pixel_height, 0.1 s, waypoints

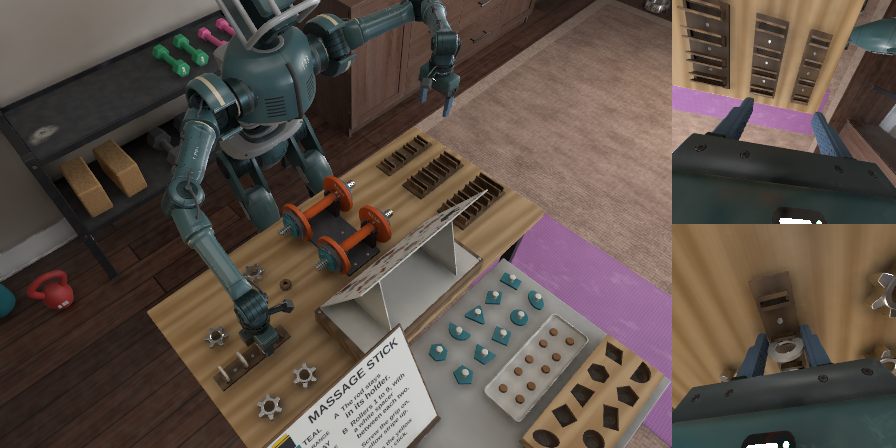R -221 1189 525, -2 100 1, 67 2 -74, 44. L 269 966 1184, 0 100 0, -67 0 74, 80. Base. Camera 1216, -2 79 61, 100 3 0

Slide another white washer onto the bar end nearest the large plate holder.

R262343026501499500490 L434105250500500501500 B500500500
